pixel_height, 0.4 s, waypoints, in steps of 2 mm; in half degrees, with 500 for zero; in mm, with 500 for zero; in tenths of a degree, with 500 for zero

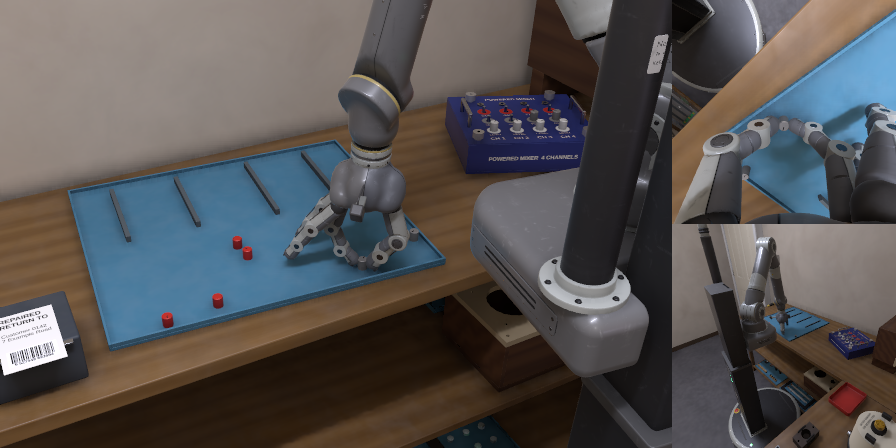R 46 717 1009, -4 100 1, -96 -4 27, 10, tips 0 -18 176, 30 110 168, 0 16 177, -30 110 168. Base. Camera 1549, 0 55 84, 100 0 0

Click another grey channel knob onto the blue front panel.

R364240429500500500490t500511496i500488507m500484494r500487507 B500500500
